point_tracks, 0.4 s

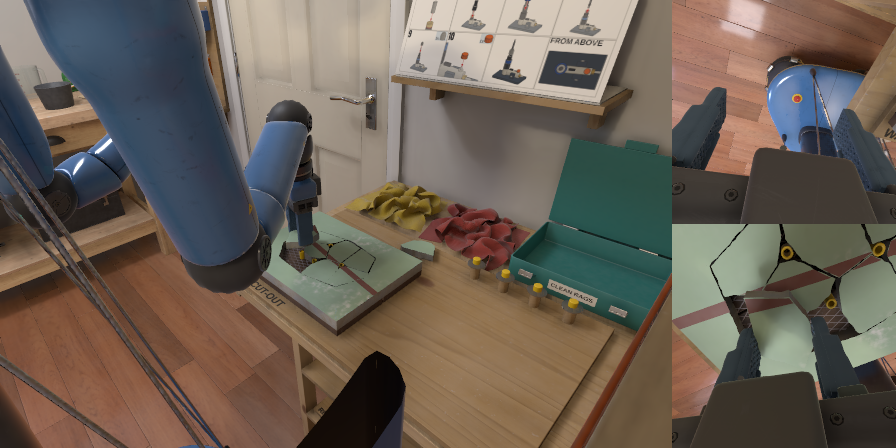R -72 16 831, 4 86 50, 43 44 -79, 46. L -305 -67 945, 4 86 50, 78 29 -56, 94. Base. Camera 1318, -4 -86 -50
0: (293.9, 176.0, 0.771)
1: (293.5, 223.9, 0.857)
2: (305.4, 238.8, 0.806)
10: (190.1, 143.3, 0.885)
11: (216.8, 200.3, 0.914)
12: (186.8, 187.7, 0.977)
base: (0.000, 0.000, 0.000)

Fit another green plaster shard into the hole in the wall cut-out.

0: (286.6, 178.3, 0.792)
1: (286.2, 226.0, 0.873)
2: (298.3, 238.0, 0.831)
10: (190.1, 143.3, 0.885)
11: (216.8, 200.3, 0.913)
12: (186.9, 187.7, 0.977)
